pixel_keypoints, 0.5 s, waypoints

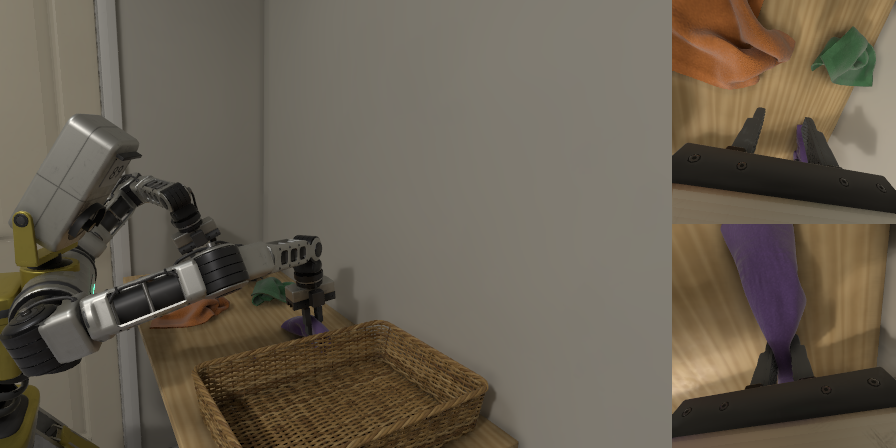R -55 257 1102, 7 96 27, 87 -19 45, 17. L -332 112 1203, 34 86 38, 81 -48 35, 48. Base. Camera 532, 4 -98 -21

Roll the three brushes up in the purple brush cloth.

R472601503474668509485662505 L356504500 B500500500
